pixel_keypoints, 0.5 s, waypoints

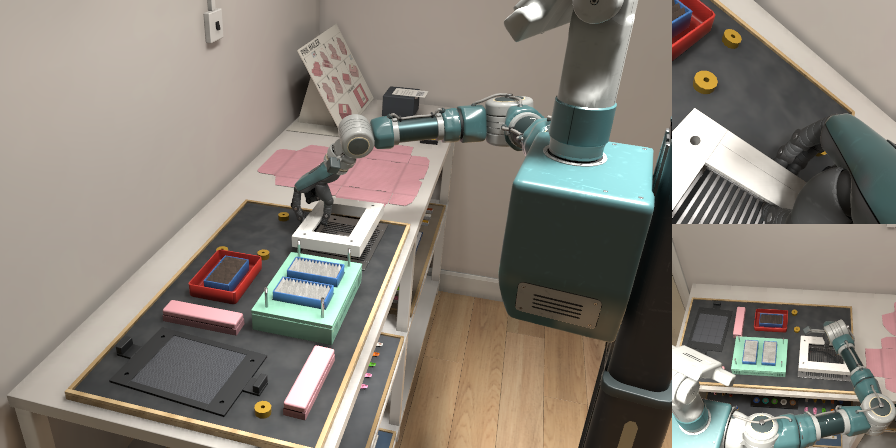R -49 -11 1458, 7 89 45, -95 -8 30, 27, tips 15 25 124, 24 67 126, 7 67 125, -10 41 57, -21 40 52. Base. Camera 743, 2 -88 -48

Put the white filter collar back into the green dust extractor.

R470395469481473472468472469t501512497i499493498m500494498r500500499l500500500 B500500500
